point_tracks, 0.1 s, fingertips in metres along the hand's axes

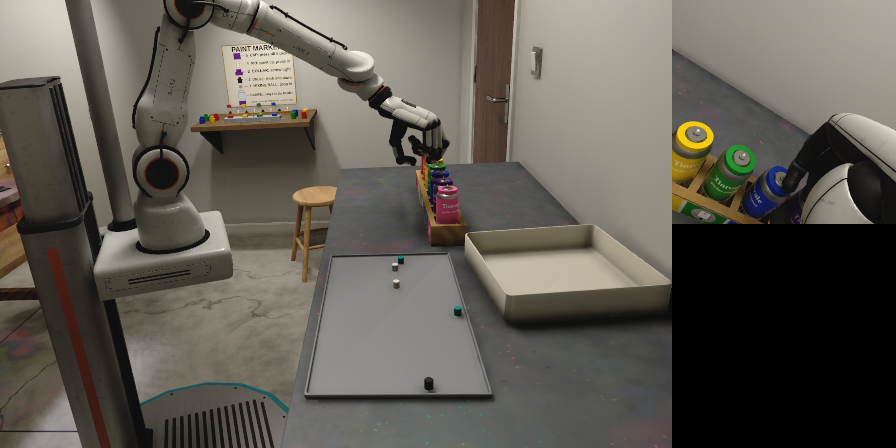R 220 -151 1380, 15 92 35, 97 -7 -24, 9, tips 24 45 155, 25 89 157, 9 62 105, -14 57 94, -31 56 84. Base. Camera 517, -6 -93 -36
0: (415.8, 118.4, 1.338)
1: (414.8, 165.2, 1.384)
2: (426.2, 164.1, 1.377)
3 thumb: (0.024, 0.045, 0.155)
4 index: (0.025, 0.089, 0.157)
5 middle: (0.009, 0.062, 0.105)
6 ring: (-0.014, 0.057, 0.094)
7 little: (-0.031, 0.056, 0.084)
base: (0.000, 0.000, 0.000)

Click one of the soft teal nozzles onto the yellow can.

0: (412.4, 125.3, 1.296)
1: (411.2, 173.4, 1.340)
2: (423.1, 172.6, 1.330)
3 thumb: (0.024, 0.044, 0.155)
6 ring: (-0.014, 0.057, 0.093)
7 little: (-0.030, 0.056, 0.084)
